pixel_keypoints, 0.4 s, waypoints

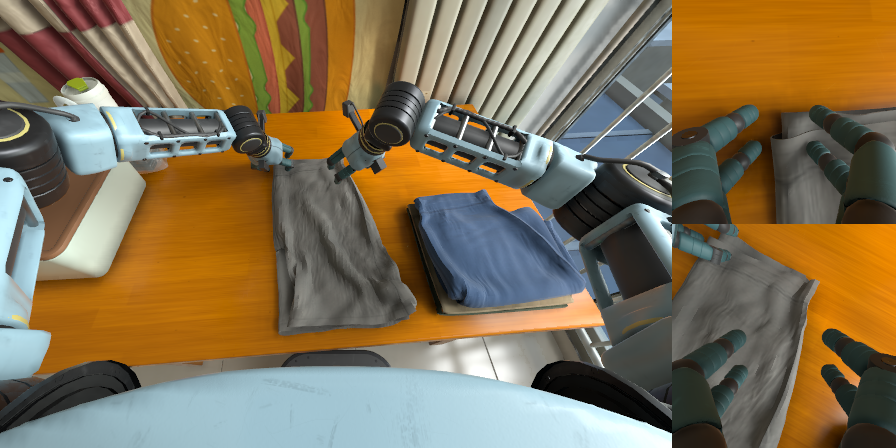R 32 -137 583, -26 11 96, 83 -48 28, 64, tips 18 -40 131, 19 40 131, -19 43 131, -19 -43 131. L -168 -175 707, 6 3 100, 100 -3 -6, 42, tips 19 29 131, 19 -30 131, -19 -29 131, -19 29 131. Base. Head 0 58. Camera 534, 0 -53 -85

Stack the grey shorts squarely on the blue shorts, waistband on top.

R513361571489388573516380551t500507500i500493500m500492500r500508500 L425386503452406502428408502t500500500m500500500r500497500 B500500500
